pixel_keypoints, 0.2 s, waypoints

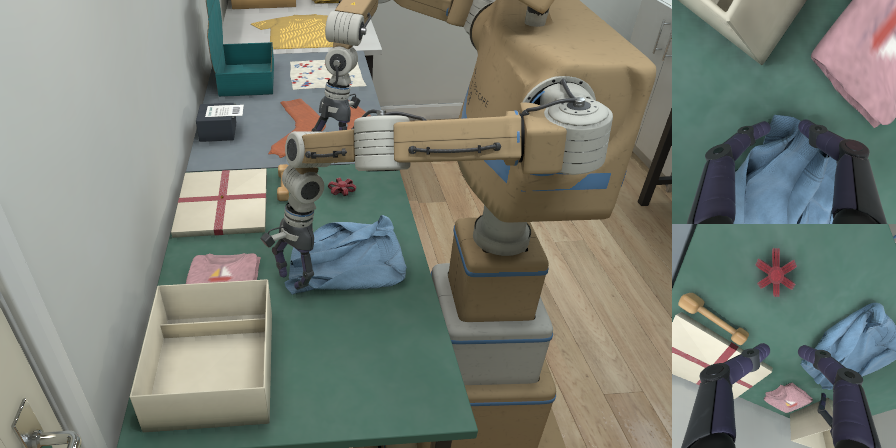R -18 -176 1465, -13 87 47, 72 41 -56, 32, tips 0 -25 146, 0 24 146. L -97 117 1265, -14 84 52, -69 -46 56, 32, tips 0 25 145, 0 -23 146. Base. Camera 1694, -1 -80 -60

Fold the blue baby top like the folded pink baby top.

R498326500484388501500401498t500500500i500500500 L460516506446572507463594505t500502500i500497500
